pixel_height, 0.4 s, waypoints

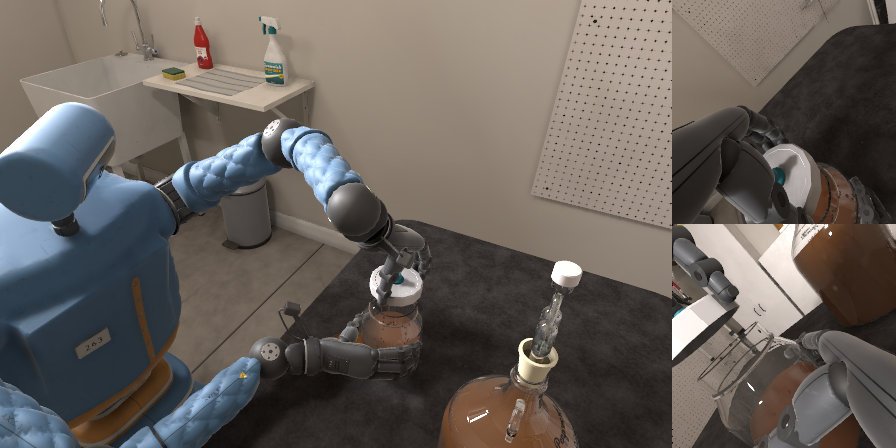R 82 646 574, 67 17 72, 73 0 -68, 96, tips 18 -8 123, 30 113 118, 6 111 122, -18 110 119. L 103 525 574, 0 100 1, -70 1 -71, 81, tips 16 4 124, 28 -91 125, 6 -97 124, -17 -92 121. Camera 722, -1 57 82, 100 2 0

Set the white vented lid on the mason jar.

R386332075501500500493t500532503i505492503m499487501r497490503 L399290187499500501485t501483502i499508500m500507500r500503500
